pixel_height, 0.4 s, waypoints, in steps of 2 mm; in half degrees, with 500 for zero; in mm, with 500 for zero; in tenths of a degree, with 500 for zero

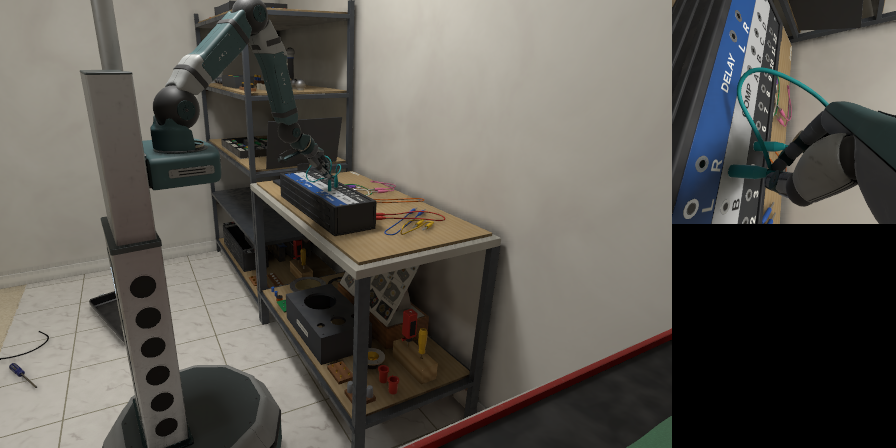R -24 389 1548, 57 82 -5, 17 -6 98, 0, tips 15 39 124, 16 57 126, 6 44 67. Base. Camera 1339, 0 35 94, 100 0 0

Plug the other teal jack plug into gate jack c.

R328175473500500500508t500492501i499506499m500499508 B500500501
